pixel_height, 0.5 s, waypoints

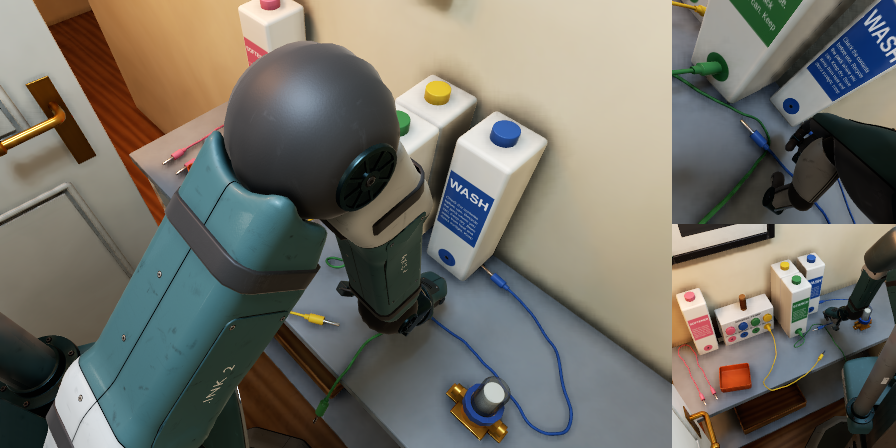R 140 724 340, 7 100 -6, 68 0 73, 23, tips 16 21 106, 16 73 108, 6 44 74. Base. Camera 760, -1 80 60, 100 1 0

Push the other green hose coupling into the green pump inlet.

R433315012500503500494t500504500i500496499m500500499 B500500500
